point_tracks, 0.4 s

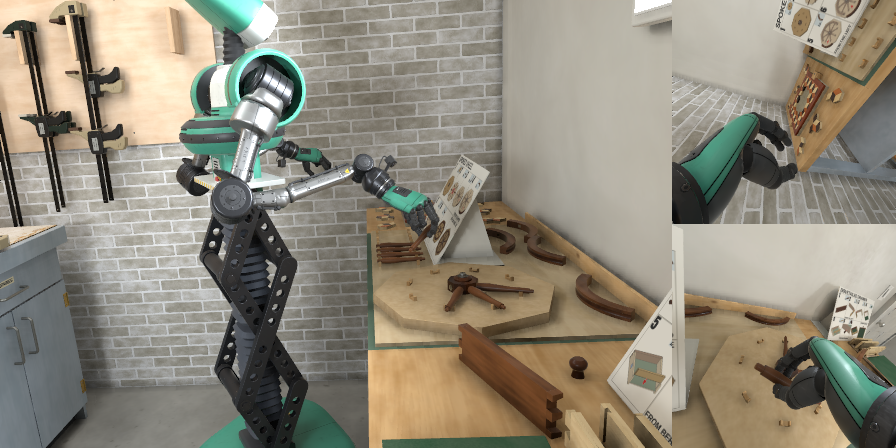R 221 18 1317, 37 88 31, 75 -8 -66, 15, tips 15 32 125, 24 62 126, 6 62 125, -10 41 60, -21 41 54. L -59 -186 2035, 34 66 67, -94 28 20, 26, tips 15 -26 124, 24 -67 126, 7 -68 125, -10 -41 66, -21 -39 59. Base. Camera 1344, -7 -97 -23
0: (408.5, 186.8, 1.279)
1: (418.4, 230.8, 1.328)
2: (430.3, 229.8, 1.305)
3: (0.015, 0.032, 0.125)
4: (0.024, 0.062, 0.126)
5: (0.006, 0.062, 0.125)
6: (-0.010, 0.041, 0.060)
7: (-0.021, 0.041, 0.054)
10: (308.0, 151.0, 1.955)
11: (314.1, 176.2, 2.040)
12: (325.3, 172.7, 2.030)
13: (0.015, -0.026, 0.124)
14: (0.024, -0.067, 0.126)
15: (0.007, -0.068, 0.125)
16: (-0.010, -0.041, 0.066)
17: (-0.021, -0.039, 0.059)
base: (0.000, 0.000, 0.000)

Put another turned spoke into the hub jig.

0: (416.7, 199.3, 1.240)
1: (423.7, 247.1, 1.275)
2: (429.9, 247.8, 1.258)
3: (0.016, 0.039, 0.123)
4: (0.023, 0.057, 0.125)
5: (0.006, 0.060, 0.124)
7: (-0.020, 0.040, 0.055)
10: (308.0, 151.0, 1.955)
11: (314.1, 176.3, 2.040)
12: (325.3, 172.8, 2.031)
13: (0.015, -0.027, 0.124)
